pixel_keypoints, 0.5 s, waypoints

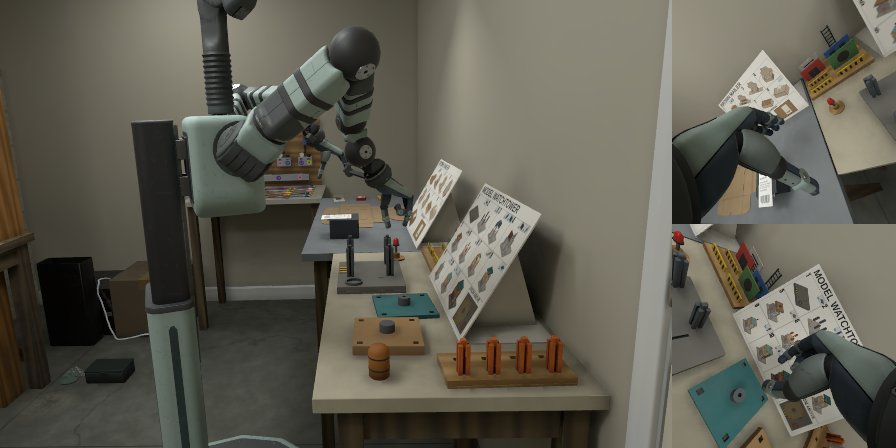R 146 -3 1210, 3 98 22, 94 -10 32, 18, tips 13 18 105, 13 61 105, 6 37 62, -8 33 55. L -5 -156 1601, 3 98 22, -94 10 -32, 81, tips 13 10 103, 18 -89 104, 3 -89 105, -11 -90 102. Base. Camera 1267, -4 -98 -22

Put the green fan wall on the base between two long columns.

R559422501552498501567495501t500500500i500500500m499500500r500500499 L496368501482427501512424501 B518619338
